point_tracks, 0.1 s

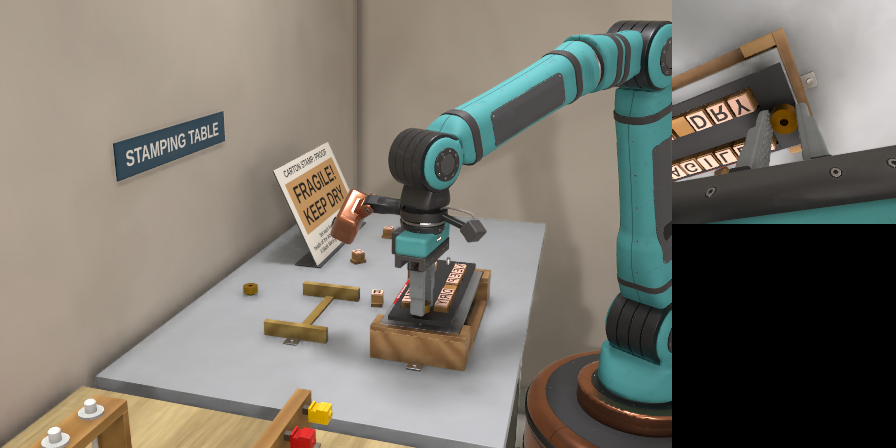R 131 121 1092, 1 96 29, -45 27 -85, 26. Camera 527, -1 -96 -29
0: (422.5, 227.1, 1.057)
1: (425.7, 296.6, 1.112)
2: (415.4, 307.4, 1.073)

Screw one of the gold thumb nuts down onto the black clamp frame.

0: (422.2, 226.9, 1.057)
1: (430.2, 299.6, 1.100)
2: (409.4, 304.1, 1.084)
